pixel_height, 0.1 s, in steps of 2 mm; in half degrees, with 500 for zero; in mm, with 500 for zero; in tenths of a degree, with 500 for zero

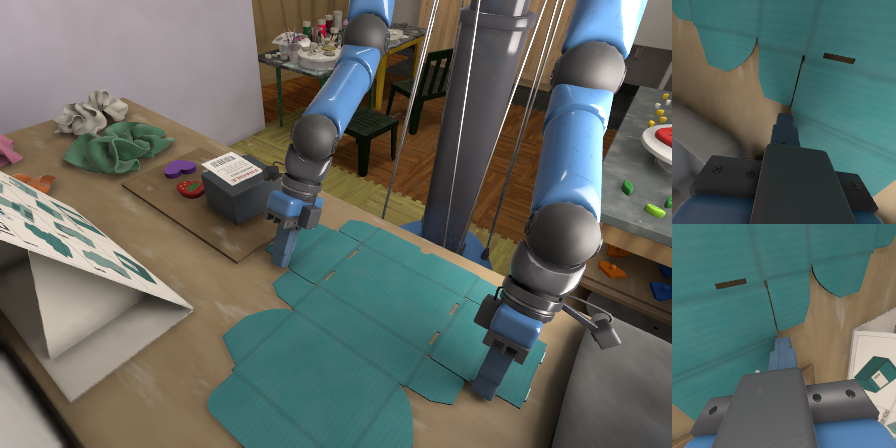R -94 491 492, -28 89 -37, -55 -46 -70, 0. L 204 491 255, -28 89 -37, 55 46 70, 0. Base. Camera 1286, 1 64 77, 100 -1 0

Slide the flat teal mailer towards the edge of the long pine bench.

R289251396510500493500 L491372396510501493500 B500500500
